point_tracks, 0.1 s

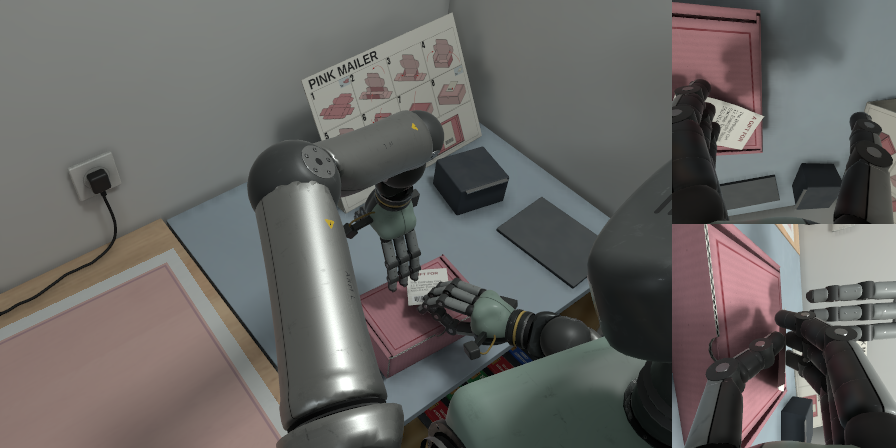R 167 138 1159, -80 -18 57, -18 -84 -52, 0, tips 0 -8 145, 23 1 145, 0 7 146, -23 3 146. L 81 42 1195, -7 57 82, -50 -73 47, 126, tips 0 76 145, 23 -74 147, 0 -74 147, -23 -74 147. Base. Camera 1059, 0 -67 -74
0: (496.3, 320.9, 1.091)
1: (431.9, 307.0, 1.165)
2: (430.8, 298.1, 1.154)
3: (0.000, -0.008, 0.145)
4: (0.023, 0.001, 0.145)
5: (0.000, 0.007, 0.146)
6: (-0.023, 0.003, 0.146)
10: (389.3, 206.3, 1.097)
11: (359.3, 216.7, 1.229)
12: (402.8, 277.5, 1.160)
13: (0.000, 0.076, 0.145)
14: (0.023, -0.074, 0.147)
15: (0.000, -0.074, 0.147)
16: (-0.023, -0.074, 0.147)
base: (0.000, 0.000, 0.000)

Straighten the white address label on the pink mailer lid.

0: (497.2, 320.7, 1.091)
1: (432.8, 306.8, 1.165)
2: (431.6, 297.9, 1.154)
3: (0.000, -0.005, 0.144)
4: (0.023, 0.002, 0.145)
5: (0.000, 0.003, 0.144)
6: (-0.023, 0.002, 0.145)
10: (389.4, 206.4, 1.097)
11: (359.4, 216.7, 1.229)
12: (402.8, 277.5, 1.160)
